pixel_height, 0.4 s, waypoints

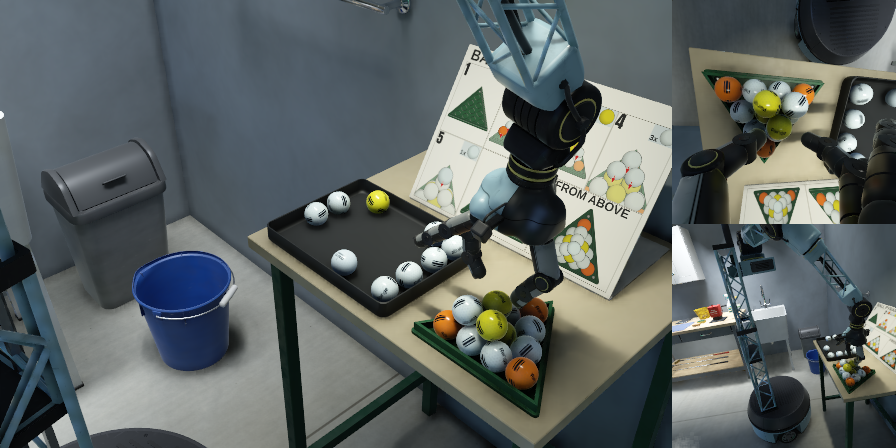R 207 627 784, -10 99 10, -68 -14 72, 46, tips 0 -36 176, 30 119 162, 0 34 178, -30 112 167. Camera 736, -2 56 83, 100 3 0

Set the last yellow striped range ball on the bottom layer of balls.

R473235137500500500501t500500500i500505495m500499500r500510492
